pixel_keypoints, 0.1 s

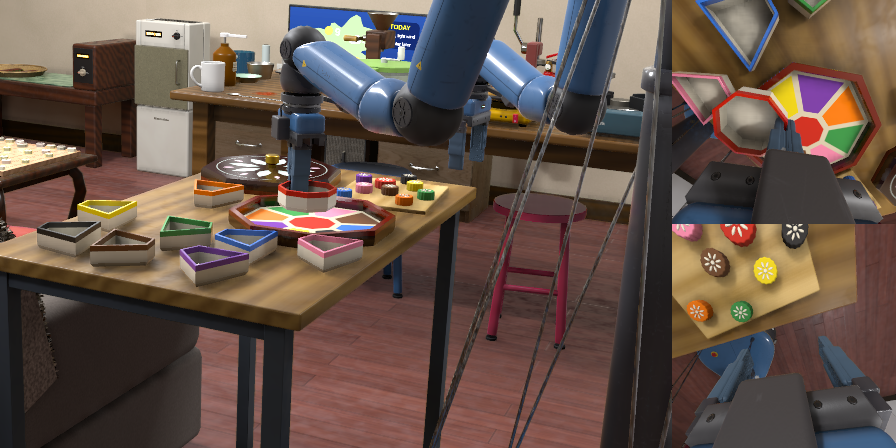R 258 -128 2027, -5 96 26, 50 -21 84, 94. L -63 -67 1713, -5 97 26, -39 -26 88, 3. Base. Camera 480, 5 -96 -26

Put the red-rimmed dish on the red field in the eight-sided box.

R634312500 L469324533463425532467428535
